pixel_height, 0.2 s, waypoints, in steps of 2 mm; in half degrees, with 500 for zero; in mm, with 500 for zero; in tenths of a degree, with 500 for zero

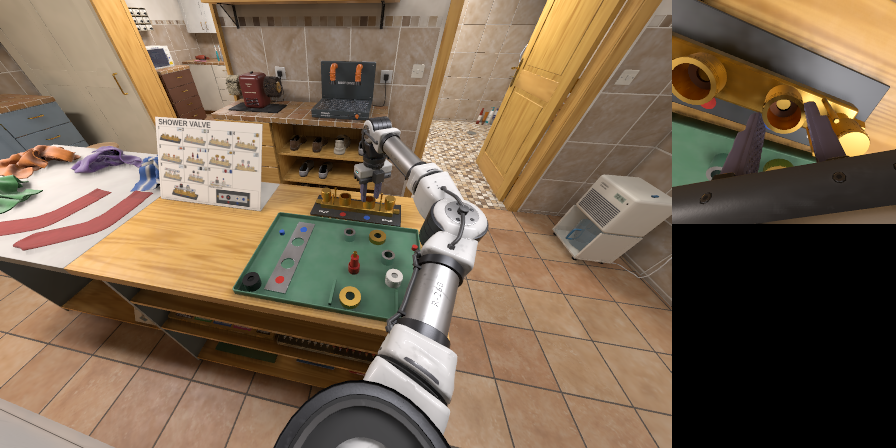R 117 445 639, 1 100 1, 92 -1 39, 40. Base. Camera 1381, 0 67 74, 100 0 0

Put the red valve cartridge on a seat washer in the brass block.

R369195468500500500500 B500500500
